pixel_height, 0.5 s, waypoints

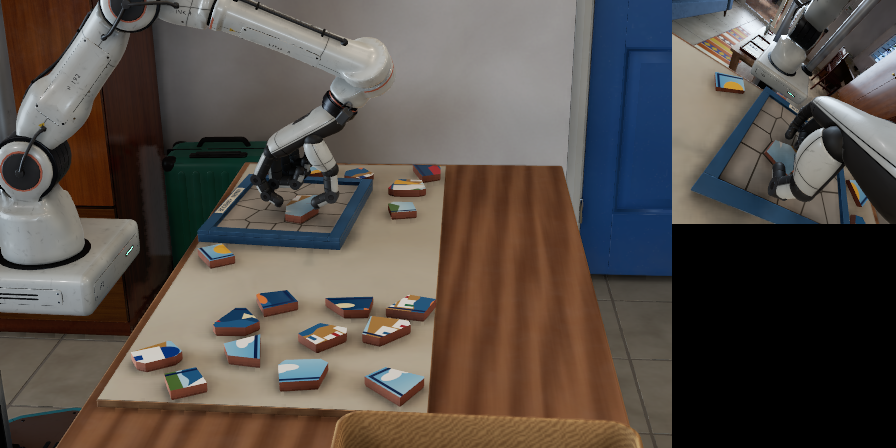R -89 646 1719, 1 100 2, -97 0 25, 32, tips 23 30 158, 23 103 160, 9 62 105, -14 57 93, -30 56 83. Base. Camera 697, -1 37 93, 100 3 0

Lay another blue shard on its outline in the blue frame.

R297230067499440500501t500501499i500499500m500500501r500500501l500499502
